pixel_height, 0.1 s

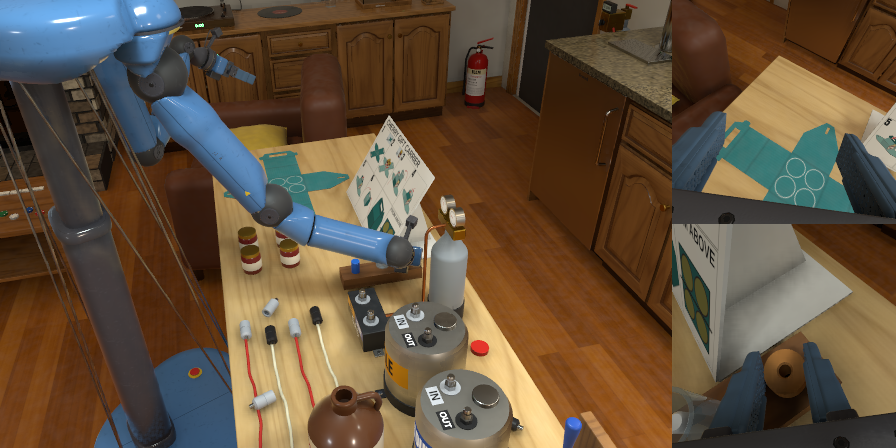R 149 995 1304, 20 64 74, 97 0 -26, 34. L -331 657 1855, 65 57 50, 60 1 -80, 94. Base. Camera 1051, -3 56 83, 100 5 0

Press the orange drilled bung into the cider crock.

R406256057500500500497 L241074394 B500500500
